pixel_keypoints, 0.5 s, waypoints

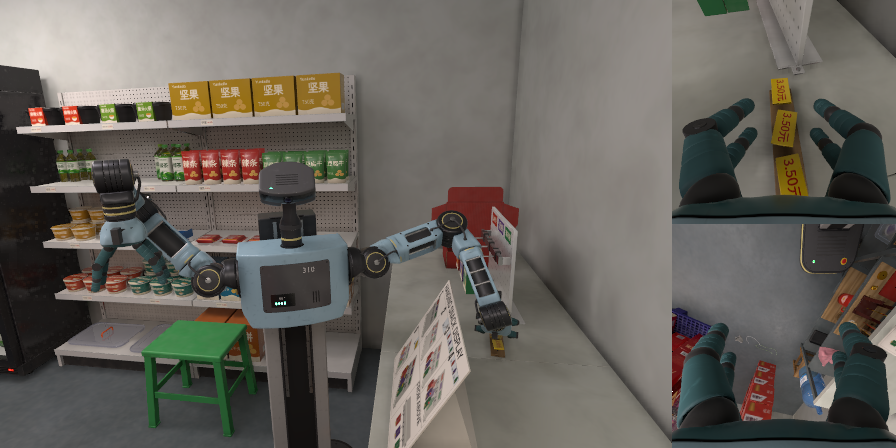R -437 117 851, 4 97 25, 98 -9 19, 112, tips 19 -66 131, 19 66 131, -19 66 131, -19 -66 131. L 505 324 1245, 37 36 86, 90 7 -42, 61, tips 19 39 131, 19 -39 131, -19 -39 131, -19 39 131. Base. Camera 701, -4 -97 -25

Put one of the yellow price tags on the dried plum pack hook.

R287500500i500500500m500500500 L659635485675648485644641488t500500500i500500500m500500500r500500500 B500500500
